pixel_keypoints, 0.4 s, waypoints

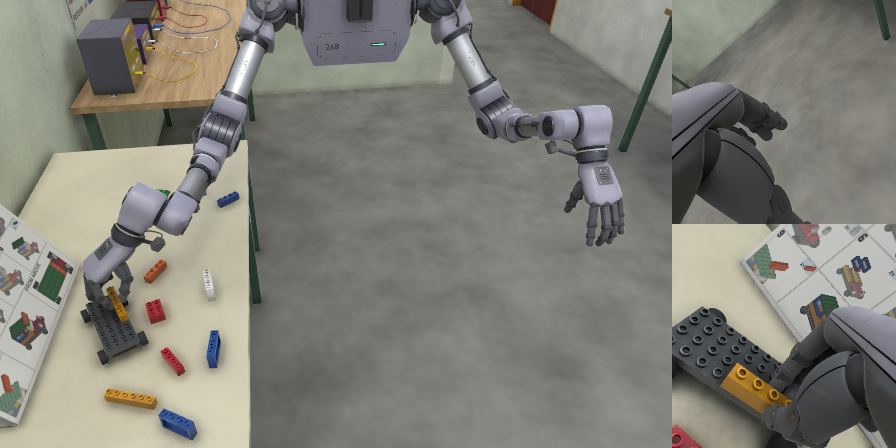R -466 161 1072, -3 82 58, -79 33 -52, 9, tips 16 32 124, 21 57 126, 5 56 125, -12 43 56, -28 40 51. L 548 0 1139, 0 78 62, -14 -62 77, 96, tips 15 12 123, 26 -105 124, 5 -106 125, -16 -106 122, -40 -102 103. Base. Camera 846, 0 -78 -62

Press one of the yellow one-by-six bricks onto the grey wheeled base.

R270552511288613509278620514t503531486i499482492m500487493r500499501l500500500 L759432501730476501756523501 B500500500
